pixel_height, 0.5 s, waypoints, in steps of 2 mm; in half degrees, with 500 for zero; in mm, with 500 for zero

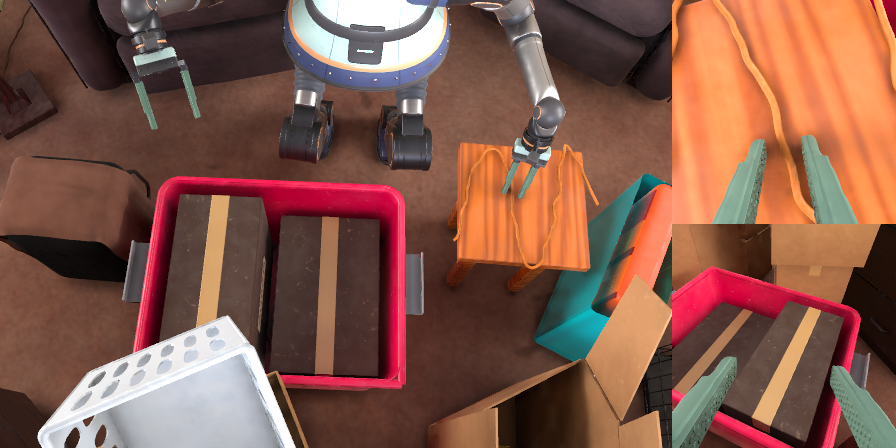R -315 1112 662, 27 55 -79, -95 2 -30, 80. L 473 1375 621, -14 88 -45, -96 0 29, 30. Camera 1809, 2 93 36, 100 -2 0

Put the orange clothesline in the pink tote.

R174117349 L513190217499501499470
